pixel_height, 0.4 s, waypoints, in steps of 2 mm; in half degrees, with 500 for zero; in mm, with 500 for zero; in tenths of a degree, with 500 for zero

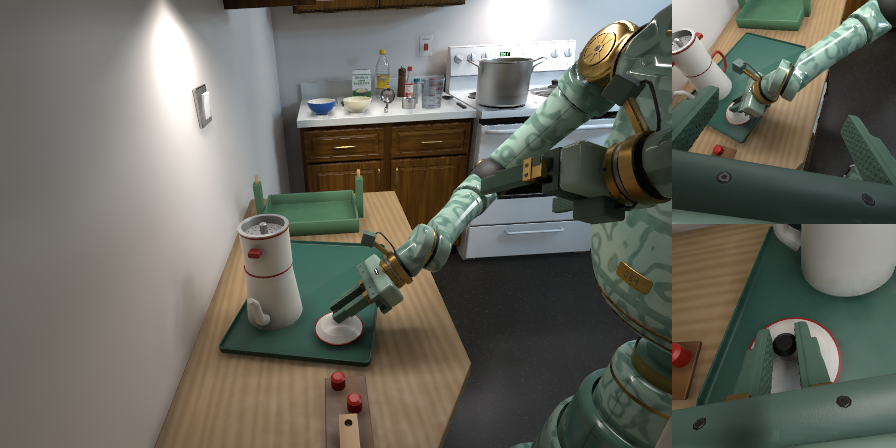R -19 496 605, -82 54 -16, -19 0 98, 20. L 237 210 471, -37 50 78, 91 36 21, 110. Base. Camera 1350, -2 45 89, 100 5 0

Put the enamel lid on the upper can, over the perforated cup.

R339298442500500500480 L527194570
